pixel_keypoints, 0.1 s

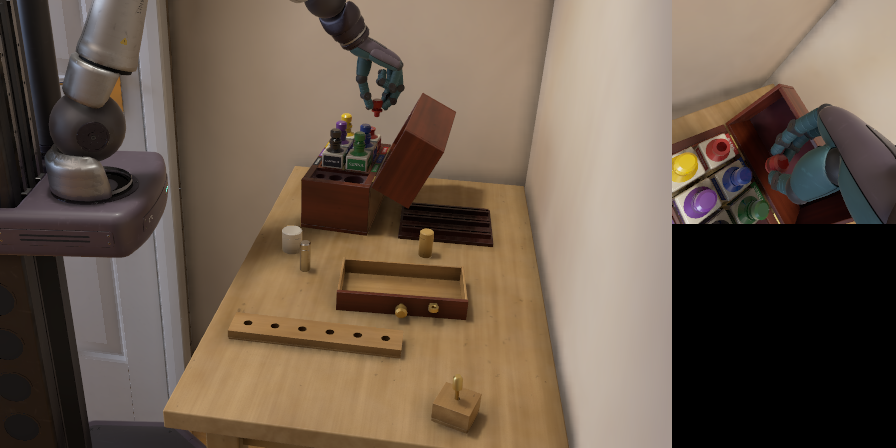R 83 -239 1454, -1 90 44, 96 -12 27, 15, tips 14 29 125, 24 59 125, 7 59 126, -10 43 56, -22 42 51. Base. Camera 667, 3 -89 -45

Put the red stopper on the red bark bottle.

R537233540531323540540321537t501511497i498496499m499493497r500500500l501499501 B500500500
